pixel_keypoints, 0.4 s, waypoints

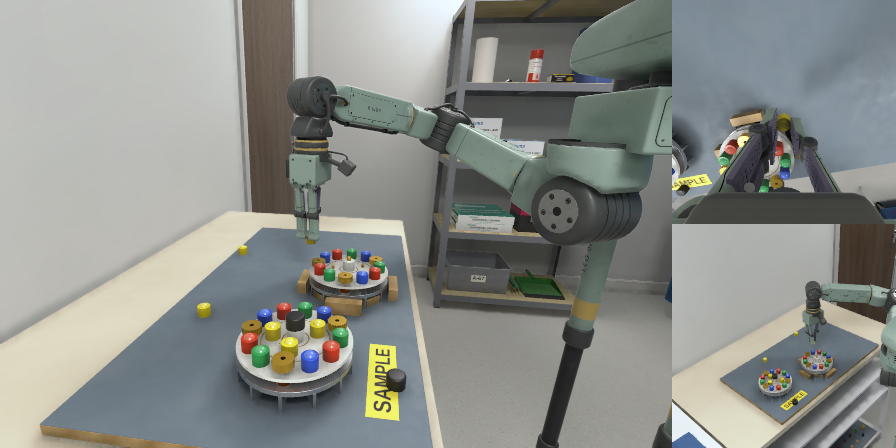R -50 9 699, -3 96 29, 35 -26 90, 17. Base. Camera 315, 2 -96 -28

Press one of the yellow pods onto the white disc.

R495413394489515410497512387 B500500500
